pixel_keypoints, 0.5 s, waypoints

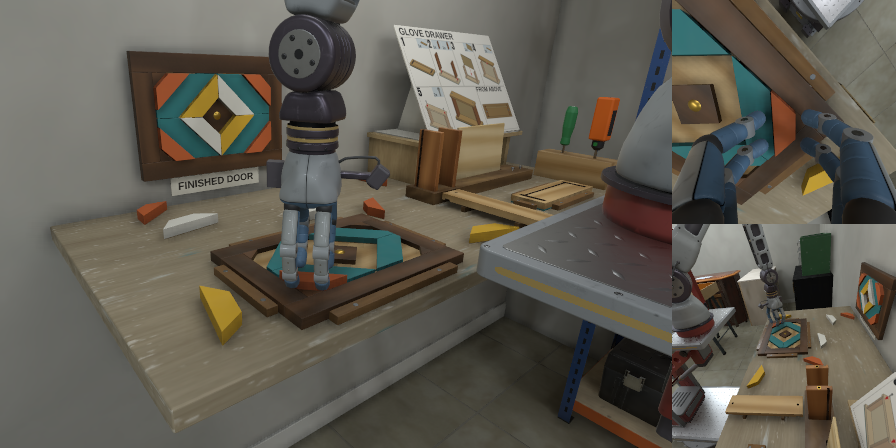R -32 55 564, -3 94 33, -8 33 -94, 39, tips 18 -28 147, 18 27 147, -18 27 147, -18 -27 146. Camera 287, 4 -94 -34

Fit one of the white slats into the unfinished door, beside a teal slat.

R451390538465511547437541525t500490499i500510499m500512500r500489500
